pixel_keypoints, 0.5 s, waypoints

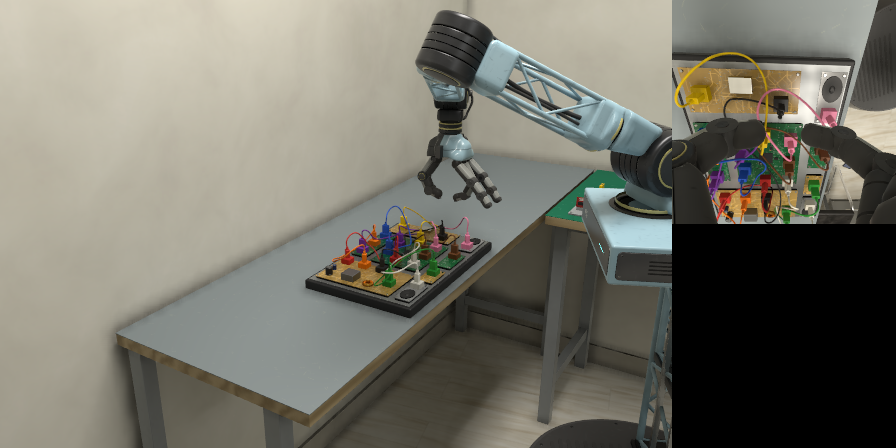R 296 -68 1824, 1 95 31, 81 17 -56, 32, tips 0 -29 158, 30 124 157, 0 26 160, -30 125 157. Base. Camera 739, -3 -93 -36

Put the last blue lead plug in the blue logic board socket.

R611386497600450498621456496t500496500i500500501m500505500r500500499 B500500500
